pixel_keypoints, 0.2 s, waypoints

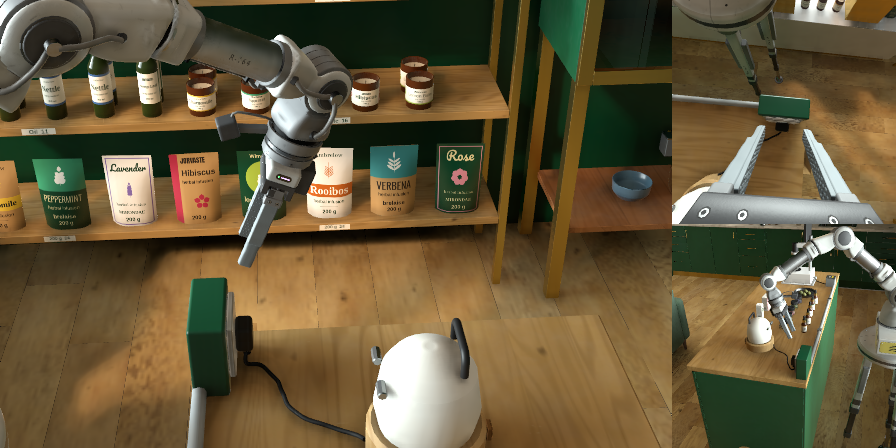R -113 23 1242, -38 78 49, -7 -55 83, 54. Camera 910, -1 -84 -55

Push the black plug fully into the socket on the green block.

R444404496411544496412495496
